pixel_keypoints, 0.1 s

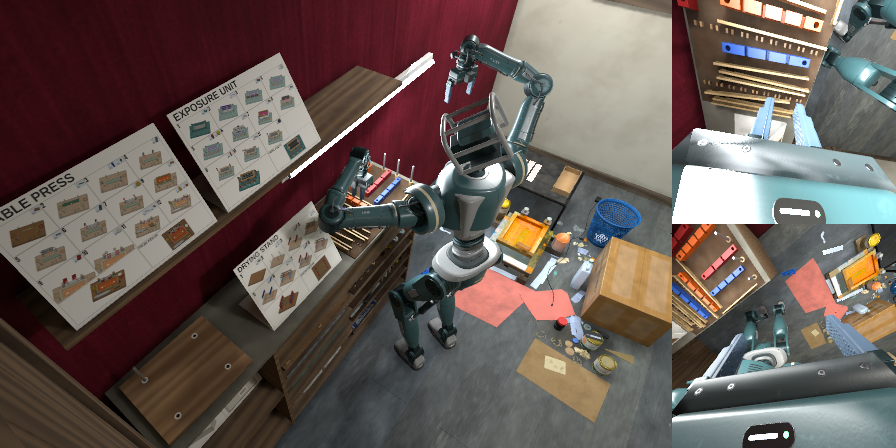R 505 -533 1731, 1 67 74, 84 -41 35, 110. L 92 -120 1741, 1 67 74, 78 45 -42, 28. Base. Camera 1430, -1 -67 -74

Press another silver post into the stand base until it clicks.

R627266500 L531414518535450518525443517
